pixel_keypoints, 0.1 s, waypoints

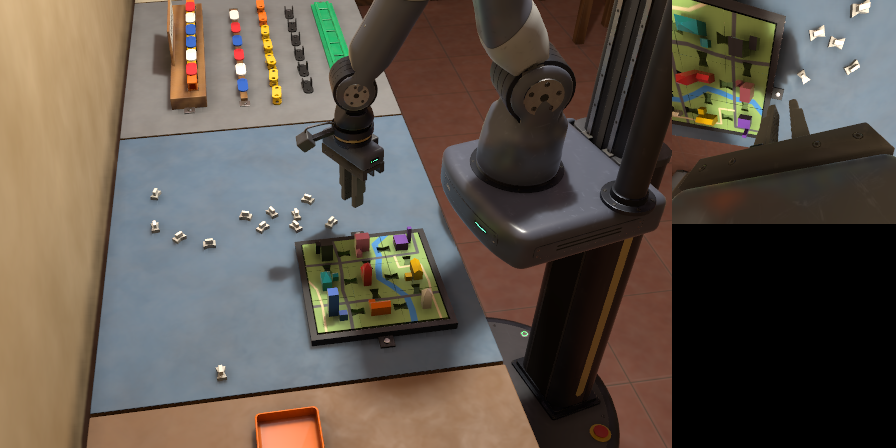R 29 -49 1348, 1 77 64, -62 -50 60, 18. Base. Camera 1768, -1 -76 -64

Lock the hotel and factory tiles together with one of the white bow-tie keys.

R496396538504482538487470534 B501500501
